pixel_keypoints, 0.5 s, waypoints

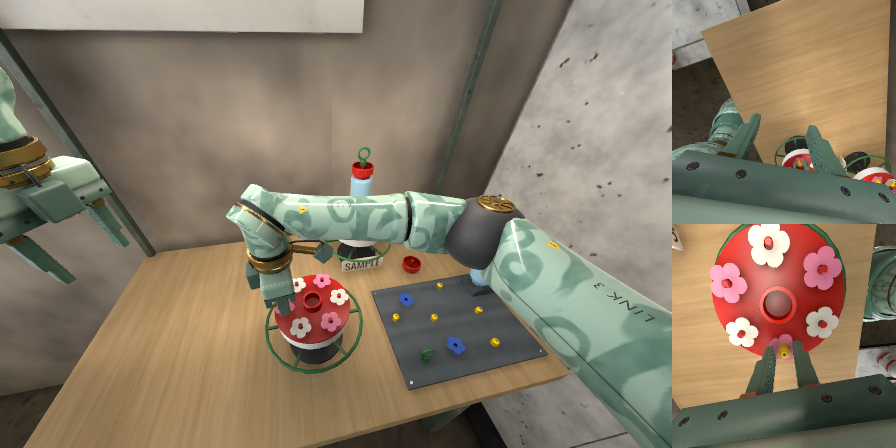R -103 154 442, -1 79 61, 31 59 -75, 23. L -340 43 312, 0 78 62, 31 -59 74, 60. Base. Head 0 38. Camera 542, 0 -79 -61

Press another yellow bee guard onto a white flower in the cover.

R469521462472578469476605466 L182427502 B500500500 E499500
